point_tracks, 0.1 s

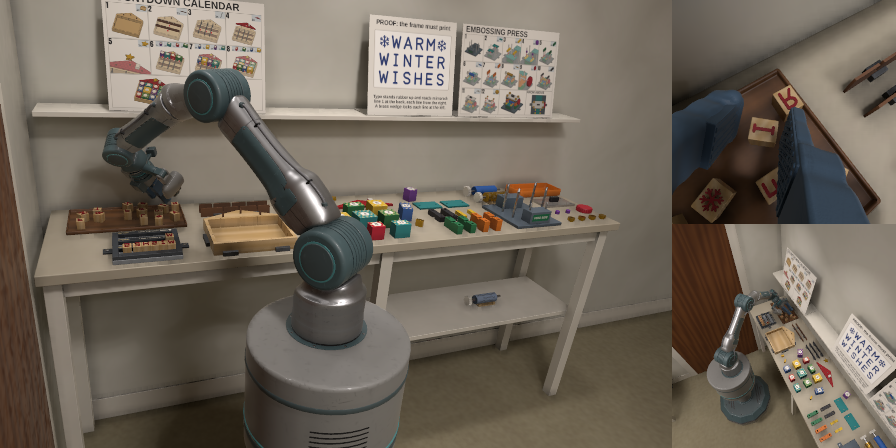R -502 -79 1506, 16 45 88, 89 32 -33, 31. Base. Camera 609, 9 -92 -38
0: (144.3, 174.0, 1.401)
1: (157.5, 193.4, 1.514)
2: (171.0, 198.6, 1.498)
base: (0.000, 0.000, 0.000)

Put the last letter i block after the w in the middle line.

0: (144.7, 174.6, 1.408)
1: (158.4, 193.3, 1.522)
2: (172.7, 196.8, 1.507)
